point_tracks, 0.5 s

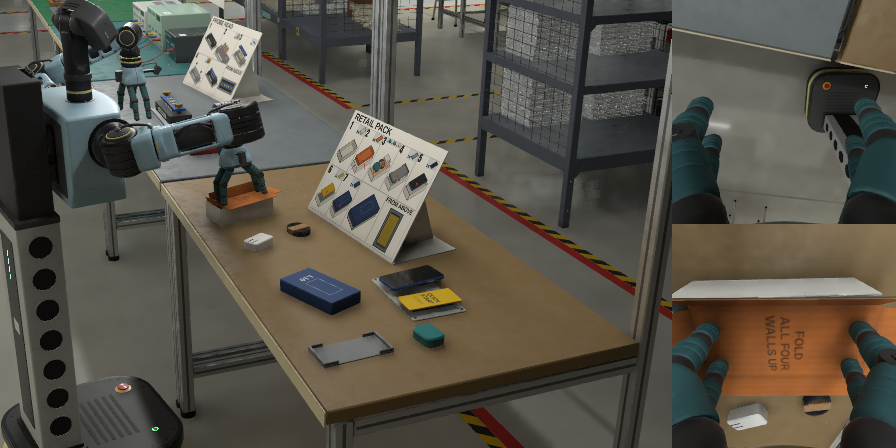R -255 -80 2576, 13 95 29, 82 -27 50, 106, tips 18 -61 131, 19 61 131, -19 61 131, -19 -60 131. L -596 -336 2830, -1 93 38, 54 32 -78, 112, tips 19 66 131, 19 -66 131, -19 -66 131, -19 66 131. Base. Camera 962, 1 -93 -38
0: (232.8, 150.0, 2.541)
1: (219.4, 199.3, 2.544)
2: (260.2, 187.5, 2.607)
3: (0.018, -0.061, 0.131)
4: (0.019, 0.061, 0.131)
5: (-0.019, 0.061, 0.131)
6: (-0.019, -0.060, 0.131)
10: (130.6, 69.2, 2.785)
11: (141.8, 114.5, 2.779)
12: (125.3, 104.3, 2.882)
13: (0.019, 0.066, 0.131)
14: (0.019, -0.066, 0.131)
15: (-0.019, -0.066, 0.131)
16: (-0.019, 0.066, 0.131)
base: (0.000, 0.000, 0.000)

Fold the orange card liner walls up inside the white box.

0: (227.2, 152.0, 2.552)
1: (222.1, 201.3, 2.552)
2: (257.3, 188.1, 2.605)
3: (0.019, -0.058, 0.133)
4: (0.019, 0.059, 0.132)
5: (-0.019, 0.060, 0.132)
6: (-0.019, -0.058, 0.131)
10: (131.1, 69.2, 2.786)
11: (142.3, 114.6, 2.780)
12: (125.7, 104.2, 2.882)
